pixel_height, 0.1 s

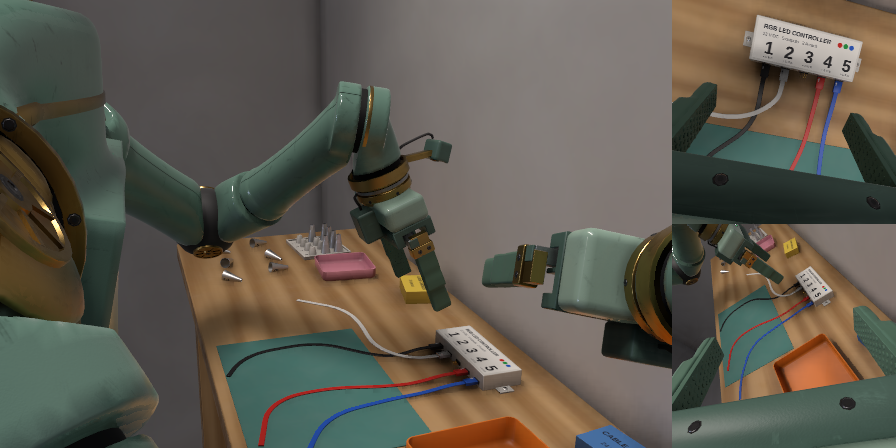R 172 185 476, -13 37 92, 97 23 5, 110. L 98 295 785, 35 93 10, 28 -1 -96, 107. Camera 403, 0 27 96, 100 0 0

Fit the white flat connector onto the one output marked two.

done
